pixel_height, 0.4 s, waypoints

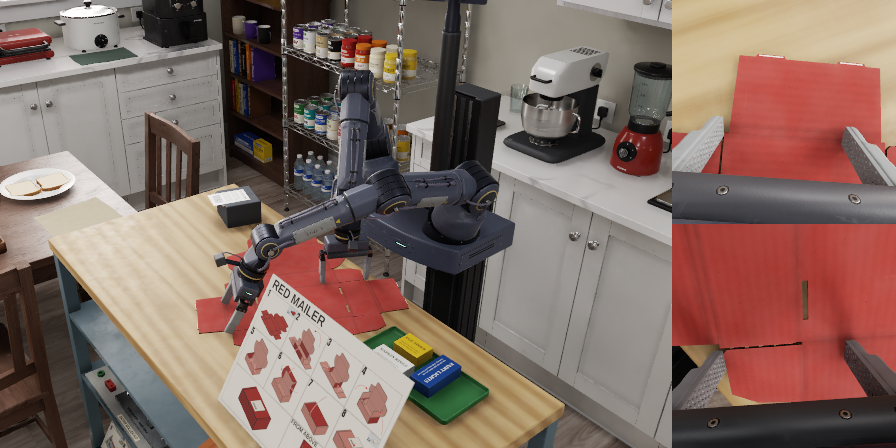R 42 1061 1630, -3 100 -1, -97 -3 -24, 110. L -248 1057 1449, -45 89 -6, -21 -3 98, 110. Base. Camera 1075, 1 48 88, 100 -2 0

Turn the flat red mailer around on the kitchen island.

R334274011499475503500 L237325016503473497501 B500500500
